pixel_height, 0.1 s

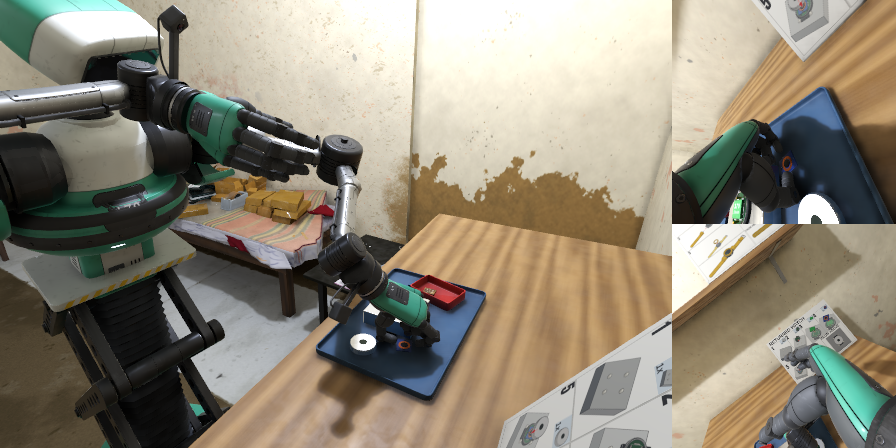R -57 103 540, 87 35 34, 34 6 -94, 96, tips 15 -12 123, 21 106 124, 4 106 125, -13 107 122, -28 104 102. L 115 498 596, 9 97 23, -96 2 27, 18, tips 17 -23 106, 17 -70 107, 6 -44 74, -10 -40 66, -21 -39 60. Base. Camera 502, -1 39 92, 100 3 0

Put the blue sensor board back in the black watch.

R295136399 L405345002500500500499t500500501i500500500r500500500l500500500 B500500500
